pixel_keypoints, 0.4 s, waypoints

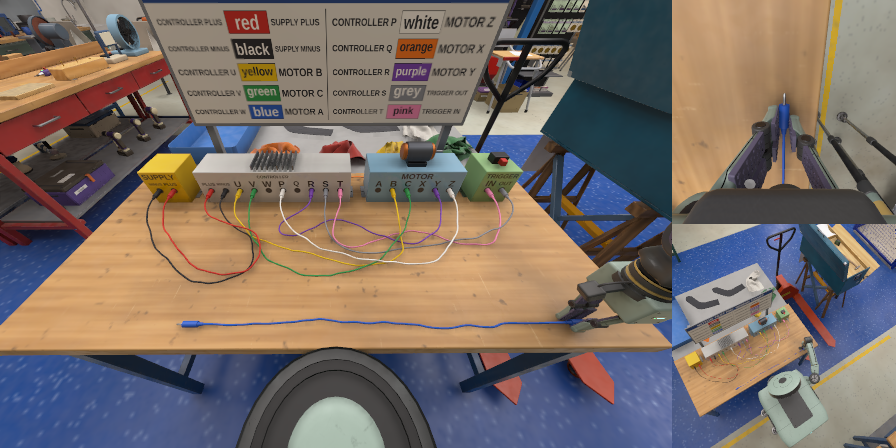R 485 193 450, 3 69 72, 0 72 -69, 11. Base. Head 0 46. Camera 477, 0 -69 -72

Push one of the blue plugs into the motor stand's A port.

R795529392729582408740597424 B500500500 E501500
